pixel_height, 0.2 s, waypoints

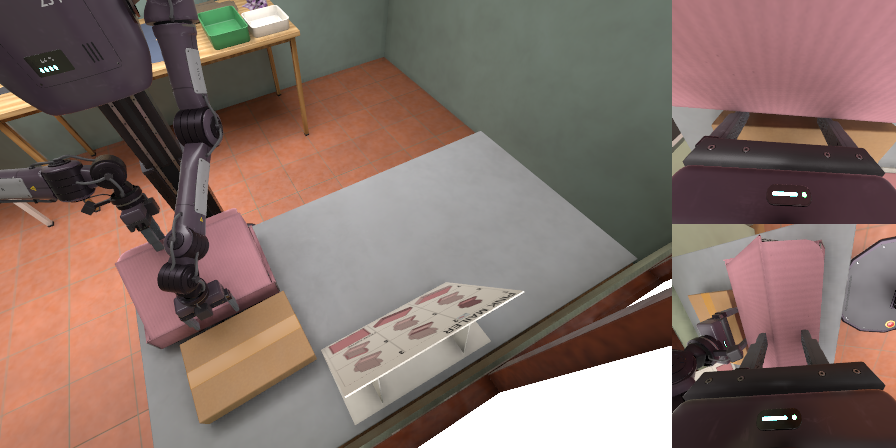R -505 684 426, 18 93 -33, -42 38 82, 49. L -364 820 265, 5 99 -9, 89 0 46, 100. Base. Camera 885, -4 83 56, 100 4 0

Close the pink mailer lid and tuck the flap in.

R160241192492500496499 L215315065500500500500 B500500500
